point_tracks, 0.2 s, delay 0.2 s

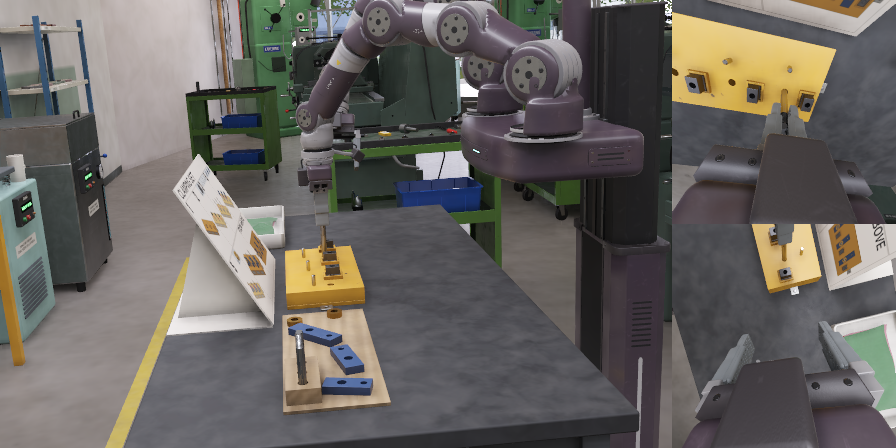R -3 -143 1844, 0 97 -26, -100 0 0, 94. L -30 -11 1668, 6 97 24, -7 -24 97, 11. Base. Camera 506, -6 -97 -24
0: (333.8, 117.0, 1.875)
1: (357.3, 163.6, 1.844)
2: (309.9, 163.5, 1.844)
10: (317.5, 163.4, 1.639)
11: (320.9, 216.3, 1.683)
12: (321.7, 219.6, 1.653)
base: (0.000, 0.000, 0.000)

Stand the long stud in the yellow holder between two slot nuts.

0: (333.9, 116.9, 1.874)
1: (357.5, 163.5, 1.843)
2: (310.1, 163.4, 1.844)
10: (317.9, 168.0, 1.641)
11: (321.4, 221.0, 1.682)
12: (322.1, 223.9, 1.657)
